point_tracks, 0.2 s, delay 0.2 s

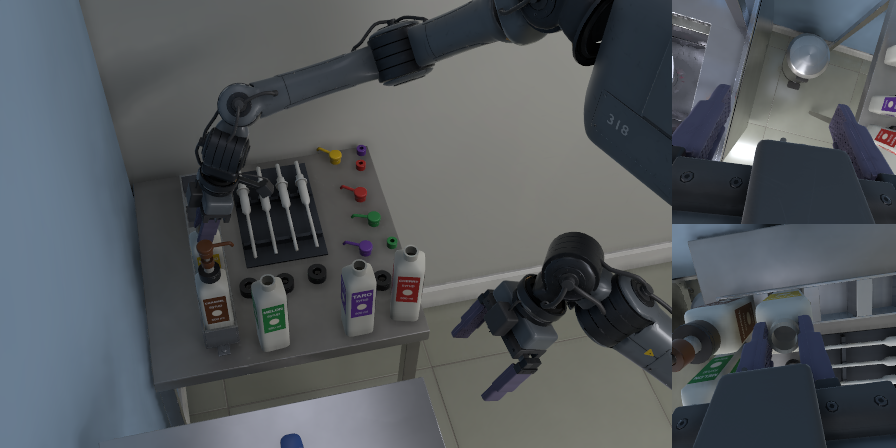R -246 11 1612, -29 66 70, -26 -75 60, 27. L 199 191 1204, -47 66 58, -31 -74 59, 94. Base. Camera 2243, 0 -62 -78
0: (215.2, 184.6, 1.528)
1: (205.2, 238.5, 1.598)
2: (201.0, 219.4, 1.626)
10: (529.6, 307.9, 1.134)
11: (461.3, 326.9, 1.238)
12: (494.9, 395.3, 1.170)
base: (0.000, 0.000, 0.000)

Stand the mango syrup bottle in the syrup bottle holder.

0: (215.5, 191.2, 1.539)
1: (206.6, 248.2, 1.603)
2: (200.6, 221.3, 1.643)
10: (529.8, 307.9, 1.134)
11: (461.4, 326.9, 1.238)
12: (495.1, 395.2, 1.170)
